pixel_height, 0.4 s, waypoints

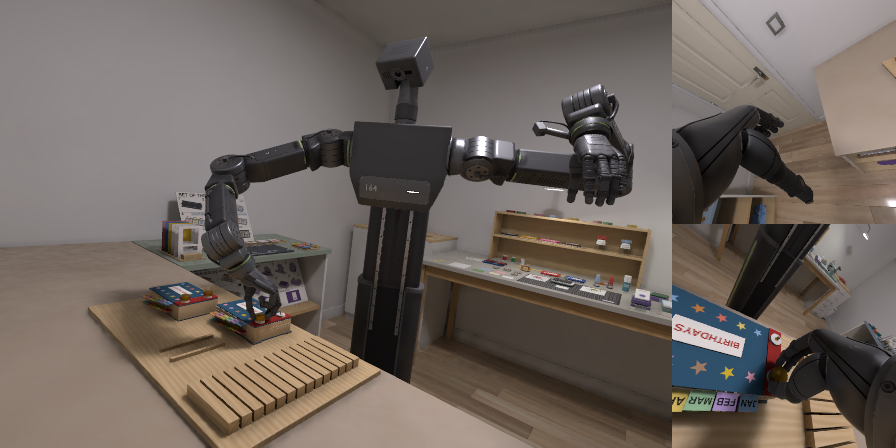R -146 324 794, 0 100 -1, 92 0 40, 21, tips 14 23 104, 19 57 105, 6 56 105, -8 34 55, -18 33 49. L 428 -19 609, 0 100 0, 29 0 96, 81, tips 13 10 103, 18 -89 104, 3 -90 105, -11 -90 102, -24 -88 86. Base. Camera 400, 1 12 99, 99 -10 0

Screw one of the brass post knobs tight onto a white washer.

R259312077501546500483t500511497i500495498m499494498r500500496l500500496 L581197419500500500500 B500500500
